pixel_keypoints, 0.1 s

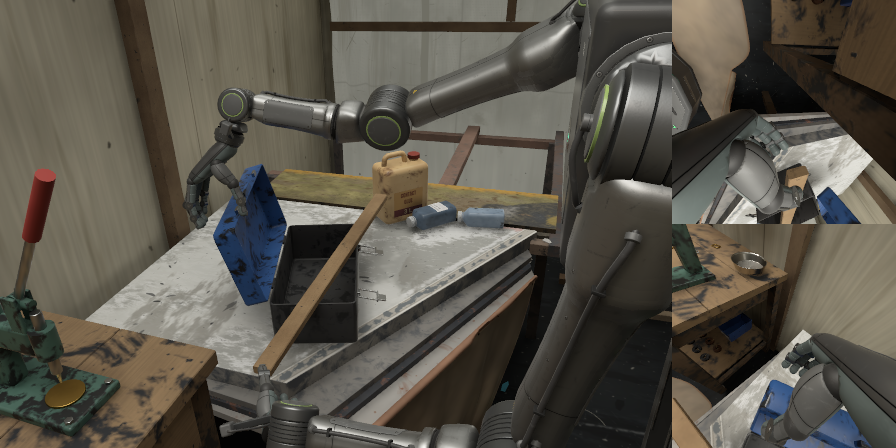R -258 -19 1255, 29 94 17, -95 25 18, 87, tips 18 3 148, 25 109 149, 5 109 149, -15 110 145, -33 111 128. L -135 314 1078, -27 -44 85, -5 -88 -47, 60, tips 18 -17 148, 25 -95 149, 5 -95 149, -15 -95 145, -33 -98 130. Camera 1505, -5 -88 -47

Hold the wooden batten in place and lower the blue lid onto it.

R367410500405477501364495500t500500500m500500500r500501500l500500500 L440813500427721502431764499t500500500i500500500m500501500r500500500l500499500
